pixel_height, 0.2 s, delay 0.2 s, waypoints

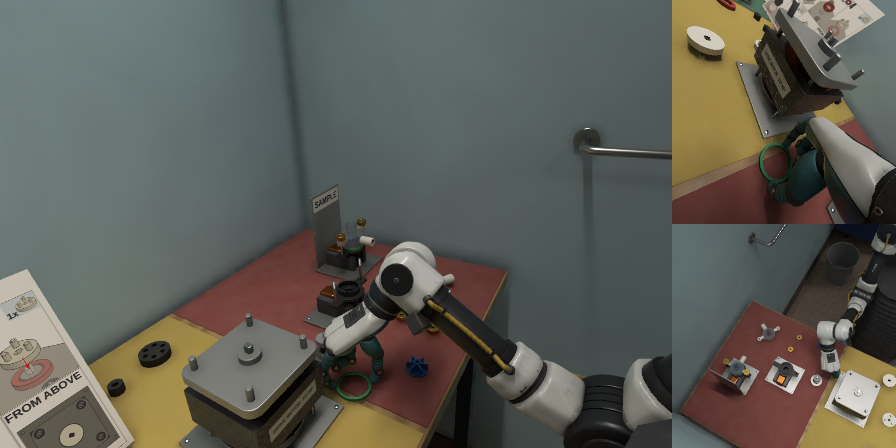R -11 511 516, 0 100 1, -99 0 -13, 37, tips 15 10 123, 16 80 122, 6 45 63, -10 43 56, -22 42 51. Base. Camera 526, -3 40 92, 100 7 0

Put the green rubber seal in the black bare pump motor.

R351383007500499500485t499502500i500497500m500500500r500500499l501500500 B500500500
